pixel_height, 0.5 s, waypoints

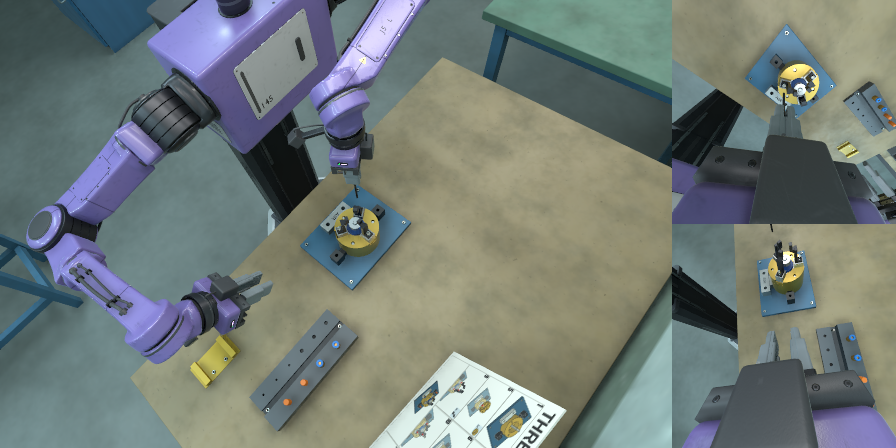R -255 706 212, 48 70 53, 74 0 -67, 20. L -68 678 418, -1 100 -6, -16 -6 -99, 3. Base. Camera 898, -14 90 42, 99 15 0

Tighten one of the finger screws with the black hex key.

R259283192499500502500 L353185193506482499497 B500500500
